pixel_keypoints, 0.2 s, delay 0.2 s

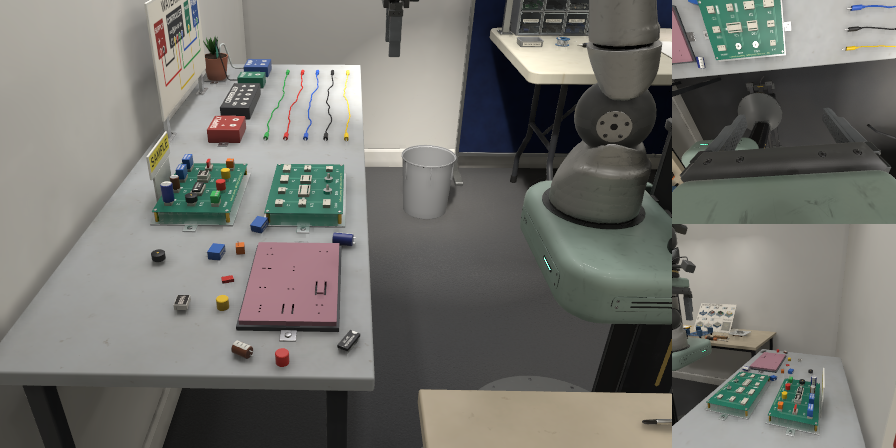R 109 -350 1142, 0 87 50, 2 -50 87, 110. Base. Camera 559, 0 -87 -50

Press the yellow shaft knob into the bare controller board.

B512500500
